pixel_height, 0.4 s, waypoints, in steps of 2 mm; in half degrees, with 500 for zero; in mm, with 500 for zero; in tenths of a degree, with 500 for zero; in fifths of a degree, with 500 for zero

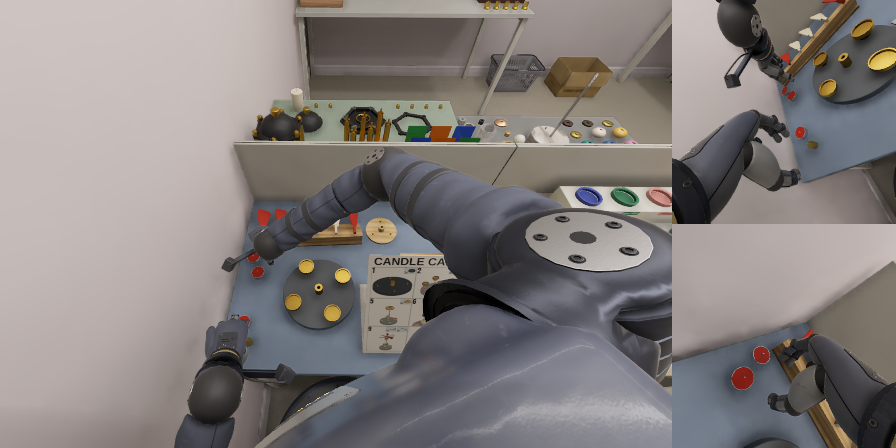R -211 751 412, 3 100 2, -53 1 85, 52, tips 15 13 124, 24 80 126, 7 80 125, -10 41 65, -21 39 60. L -214 670 133, -22 98 -2, 13 0 -99, 52, tips 15 -13 125, 24 -80 126, 6 -80 125, -10 -41 66, -21 -39 59. Base. Head -35 55. Camera 1575, 0 82 57, 100 0 0

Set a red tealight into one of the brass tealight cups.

R249251405498473504499t500500500i500501500r500500499l500500500 L238346452500500500501t499501500i500500500r500500500l500500500 B500500500 E501500
